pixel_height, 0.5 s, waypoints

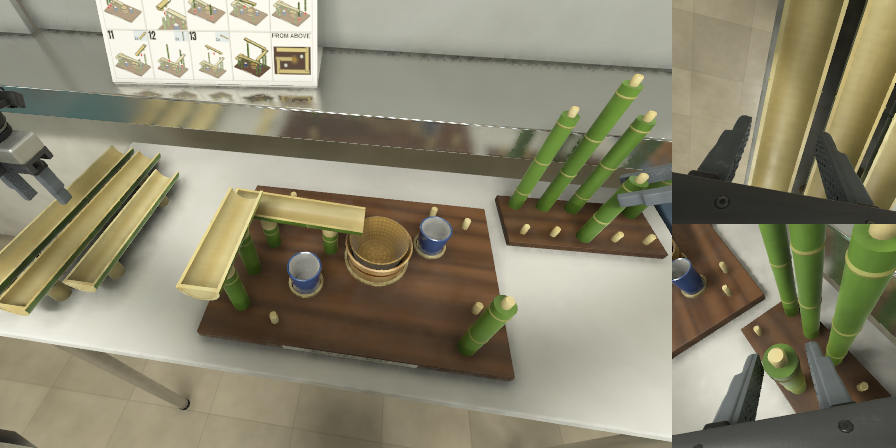R 463 372 365, -60 70 38, 53 0 85, 40. L -513 421 402, 0 100 0, 99 0 -14, 58. Base. Head 8 52. Camera 512, 0 78 62, 100 0 0

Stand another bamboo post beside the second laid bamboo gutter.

R629188142500500500460 L044193091 E500500
